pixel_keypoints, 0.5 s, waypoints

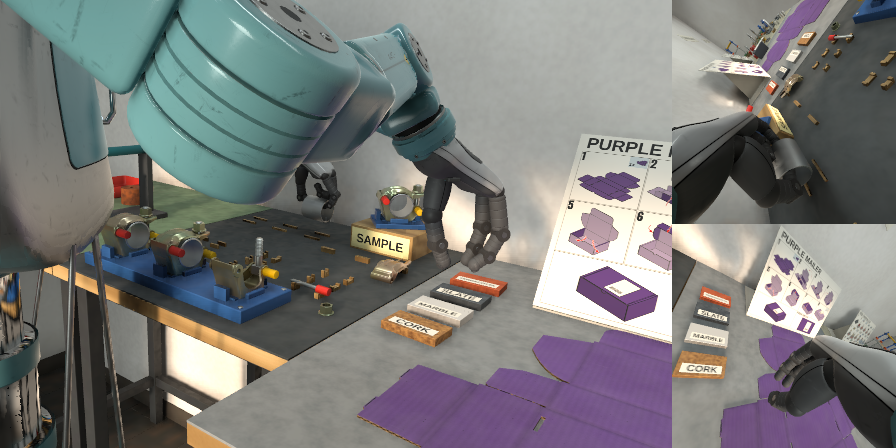R 136 36 630, -6 97 25, 96 -1 26, 17, tips 15 31 124, 21 63 126, 4 63 126. L -37 -34 1175, 4 92 39, -82 -19 54, 13, tips 17 -27 106, 18 -67 108, 6 -44 74. Base. Camera 335, 6 -97 -25

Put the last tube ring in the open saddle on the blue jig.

R632387500602548499635546501t500500500i500500500m500500500 L460376389456466395473472391t500500500i499499500m500500500 B500500500
